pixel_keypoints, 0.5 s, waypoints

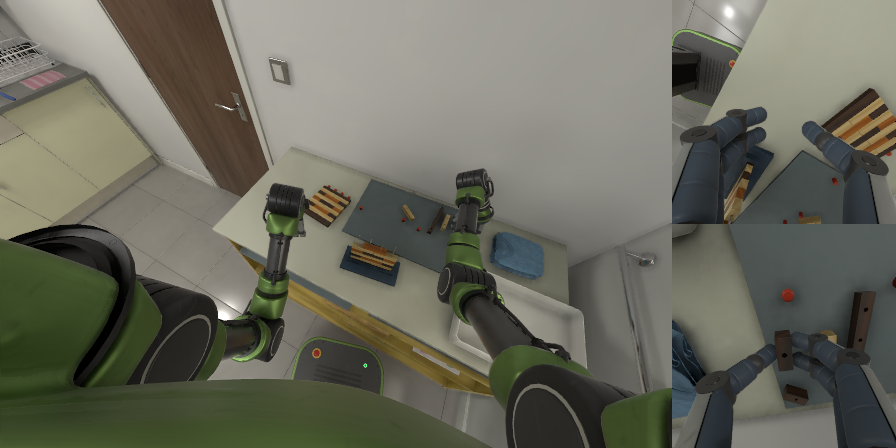R 483 24 863, 0 54 84, -83 -47 30, 11, tips 0 -14 145, 12 14 147, -12 14 147. L -122 5 765, 0 54 84, -5 -84 54, 35, tips 0 27 145, 12 -25 146, -12 -25 147. Base. Camera 800, 0 -54 -84

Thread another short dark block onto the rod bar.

R618467393605498412599499402t500505498i500496499m500496498 L458468500464493496463509503t500500500i500500500m500500500 B500500500
